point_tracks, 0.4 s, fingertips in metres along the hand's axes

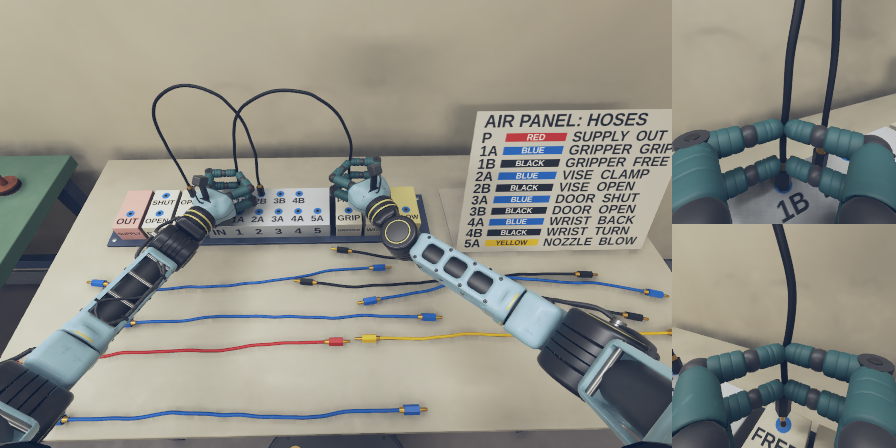R 23 -128 719, -44 -70 56, 90 -37 24, 0, tips 19 -6 108, 19 8 109, -19 7 108, -19 -7 109. L -211 -108 745, 40 -69 60, 91 34 -22, 0, tips 19 8 109, 19 -8 109, -19 -10 109, -19 9 108. Base. Head 0 54. Camera 644, 0 -58 -81
0: (373.3, 200.7, 0.651)
1: (341.3, 165.7, 0.717)
2: (349.5, 162.7, 0.721)
3 thumb: (0.019, -0.006, 0.108)
4 index: (0.019, 0.008, 0.109)
5 middle: (-0.019, 0.007, 0.108)
6 ring: (-0.019, -0.007, 0.109)
10: (207.2, 210.7, 0.673)
11: (244.8, 176.4, 0.743)
12: (237.3, 173.7, 0.747)
13 thumb: (0.019, 0.008, 0.109)
14 index: (0.019, -0.008, 0.109)
15 middle: (-0.019, -0.010, 0.109)
16 ring: (-0.019, 0.009, 0.108)
base: (0.000, 0.000, 0.000)
head: (0.001, 0.949)

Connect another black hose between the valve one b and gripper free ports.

0: (372.8, 198.7, 0.651)
1: (340.8, 163.9, 0.716)
2: (349.0, 160.9, 0.721)
3 thumb: (0.019, 0.002, 0.102)
4 index: (0.019, -0.005, 0.099)
5 middle: (-0.019, -0.004, 0.100)
6 ring: (-0.019, 0.005, 0.099)
10: (206.9, 210.0, 0.673)
11: (244.5, 176.0, 0.743)
12: (236.9, 173.3, 0.748)
13 thumb: (0.019, 0.003, 0.106)
14 index: (0.019, -0.001, 0.104)
15 middle: (-0.019, -0.003, 0.105)
16 ring: (-0.019, 0.002, 0.104)
